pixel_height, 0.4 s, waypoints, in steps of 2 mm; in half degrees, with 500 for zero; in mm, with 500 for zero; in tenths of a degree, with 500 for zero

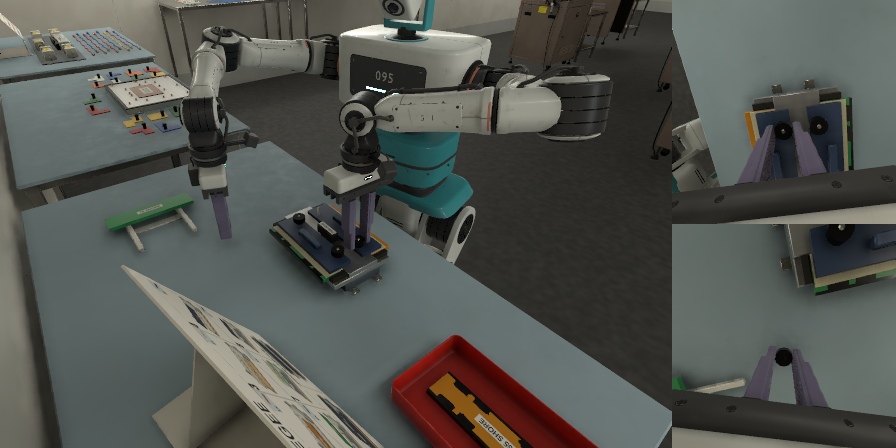R -245 513 691, 0 100 0, 27 0 -96, 25. L 42 488 622, 0 100 0, -80 0 -60, 29. Base. Camera 1404, 0 59 81, 100 0 0

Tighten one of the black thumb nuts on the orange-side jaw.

R224227446500500500490 L357239458500500500471 B500500500
